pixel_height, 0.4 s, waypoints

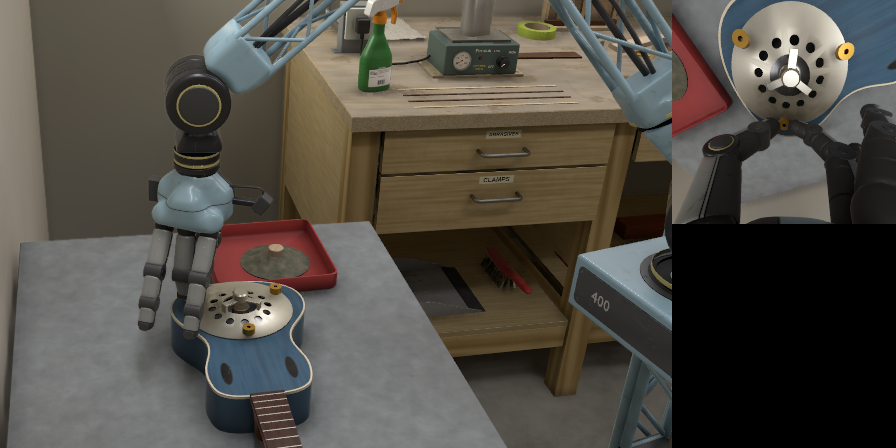R -149 694 1126, -1 100 0, -20 -1 -98, 10, tips 0 -17 175, 30 106 171, 0 16 177, -30 106 171. Camera 780, 3 46 89, 100 -7 0

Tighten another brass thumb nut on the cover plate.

R195283085500586500490t500504499i500494502m500495498r500495502
